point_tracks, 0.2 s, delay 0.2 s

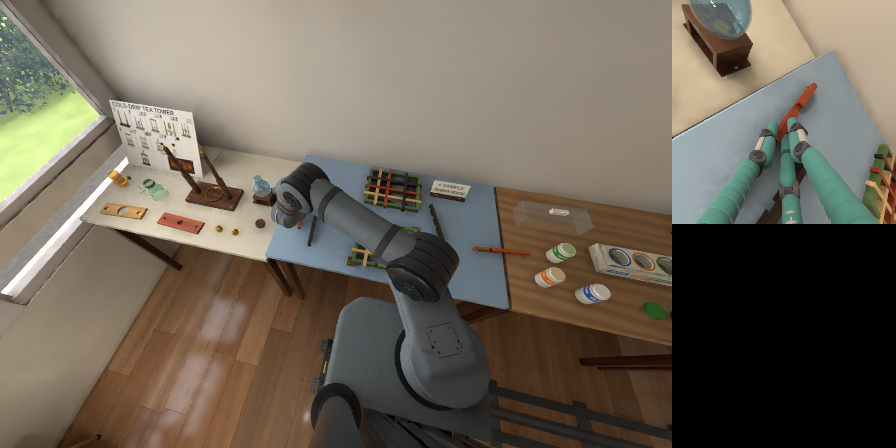R -147 -93 1043, 2 -21 98, 2 -98 -21, 18. Base. Camera 876, 0 -51 -86
0: (295.6, 205.0, 0.926)
1: (300.7, 205.6, 1.047)
2: (300.6, 196.6, 1.039)
base: (0.000, 0.000, 0.000)

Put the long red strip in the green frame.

0: (295.7, 204.6, 0.924)
1: (300.6, 203.1, 1.043)
2: (300.6, 198.4, 1.039)
